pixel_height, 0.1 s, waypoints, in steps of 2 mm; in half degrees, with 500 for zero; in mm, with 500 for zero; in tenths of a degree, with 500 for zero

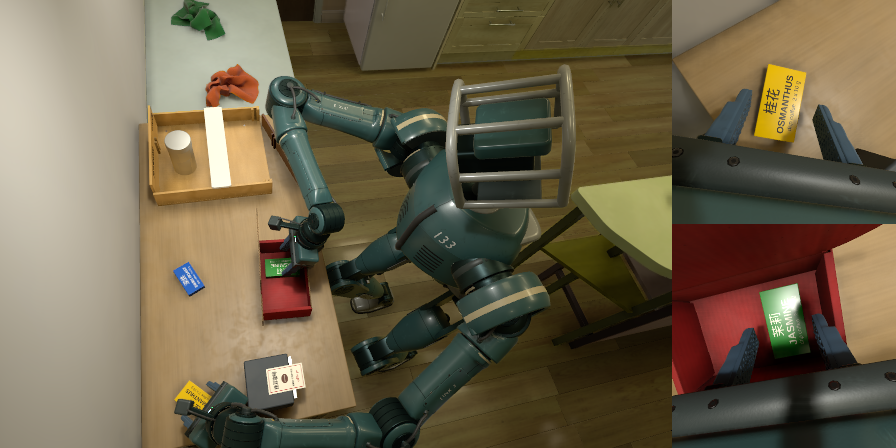R 8 948 415, -36 93 -5, -13 1 99, 57. L -149 962 91, -49 82 31, 53 0 85, 65. Base. Camera 1817, 12 87 48, 99 -14 0

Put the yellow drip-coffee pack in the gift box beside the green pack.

R285242470501484515500 L196400416500499500494 B500500500
